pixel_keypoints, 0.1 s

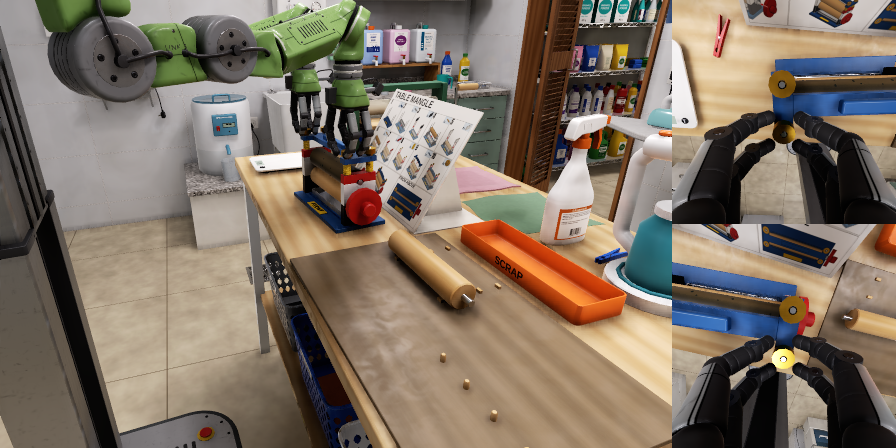R 26 -162 989, 1 92 40, 58 32 -75, 19, tips 18 -18 147, 18 17 146, -18 17 146, -18 -17 147. L -79 -252 1197, 1 92 40, 36 37 -86, 20, tips 18 18 147, 18 -18 146, -18 -18 146, -18 18 146. Base. Camera 443, -1 -91 -40

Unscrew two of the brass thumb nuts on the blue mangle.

R511303500507385497515390502t500502500i500499500m500499500r500501500 L468285500472359497467354503t500499500i500501500m500501500r500499500 B500500500
